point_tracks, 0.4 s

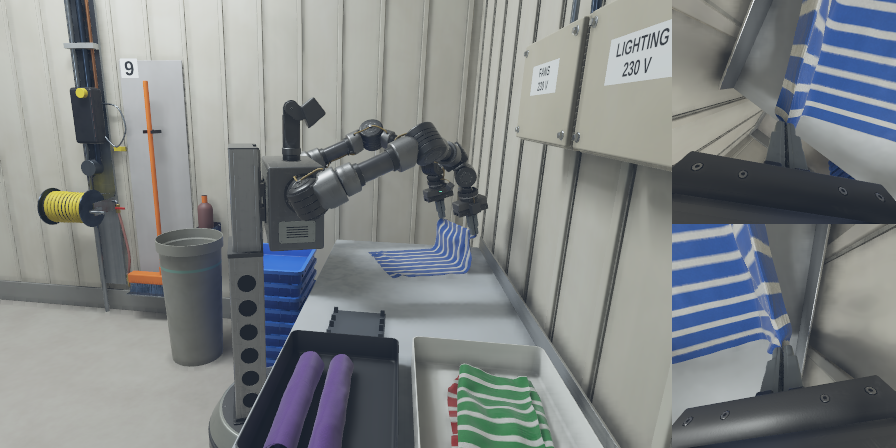R 493 24 1536, 24 92 30, 95 -29 14, 3. L 439 -38 1779, 23 93 30, -95 28 -14, 2. Base. Camera 558, 1 -97 -25
0: (467.9, 198.3, 1.499)
1: (470.0, 230.7, 1.534)
2: (475.7, 228.8, 1.538)
10: (436.0, 186.2, 1.743)
11: (438.4, 214.5, 1.777)
12: (443.2, 213.0, 1.780)
base: (0.000, 0.000, 0.000)

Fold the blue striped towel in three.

0: (468.3, 204.5, 1.507)
1: (470.0, 236.7, 1.542)
2: (476.3, 234.7, 1.545)
10: (436.4, 191.6, 1.751)
11: (439.0, 219.6, 1.785)
12: (443.4, 218.2, 1.788)
